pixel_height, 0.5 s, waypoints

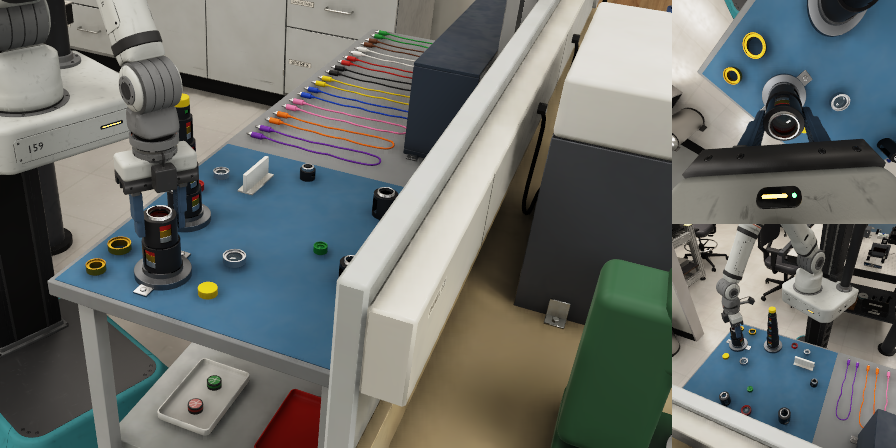R -230 638 1012, 0 100 -1, 86 0 51, 52. Base. Camera 732, 3 52 85, 100 -6 0

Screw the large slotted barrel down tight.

R159222094500546500489 B500500500
